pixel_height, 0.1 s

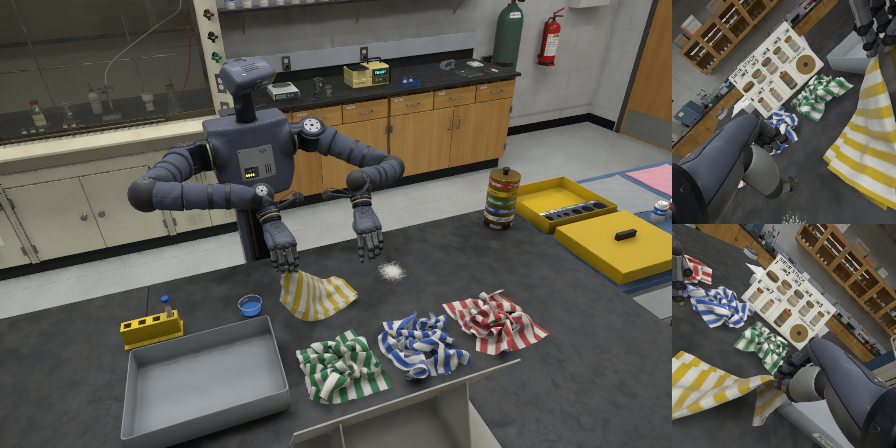R -161 730 964, 11 97 -22, 44 -24 -86, 0, tips 16 41 124, 23 53 127, 6 50 126, -13 47 122, -27 49 110. L 42 754 1050, 3 98 -22, -13 22 97, 44, tips 12 -15 122, 24 -73 129, 0 -75 128, -14 -76 122, -28 -75 110. Base. Camera 899, -3 52 85, 100 5 0

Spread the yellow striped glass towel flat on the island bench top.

R291268164500494499500t505544473i495472486m499488493l500500500 L359256122502498500506t501502501i498494497m500496500r500498500l501495499 B500500500
